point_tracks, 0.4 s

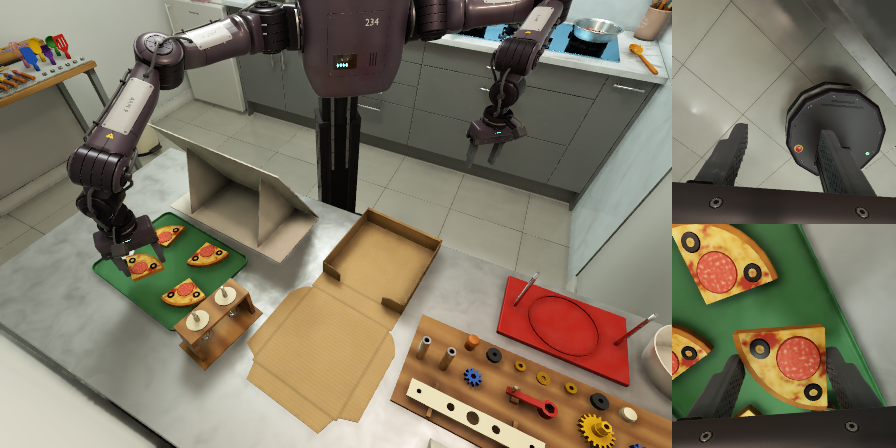R -454 94 829, 0 69 73, -85 38 -37, 67. L 407 -177 985, -1 68 73, -98 14 -14, 60. Base. Camera 750, 0 -68 -73
0: (120.9, 228.5, 0.741)
1: (162.2, 255.0, 0.844)
2: (123.6, 270.7, 0.813)
10: (493.9, 122.0, 0.897)
11: (466.3, 161.7, 0.979)
12: (492.3, 158.3, 0.990)
base: (0.000, 0.000, 0.000)

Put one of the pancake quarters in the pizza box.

0: (153.4, 208.5, 0.696)
1: (192.9, 241.1, 0.795)
2: (153.5, 252.4, 0.772)
10: (494.1, 122.0, 0.897)
11: (466.5, 161.7, 0.979)
12: (492.5, 158.4, 0.991)
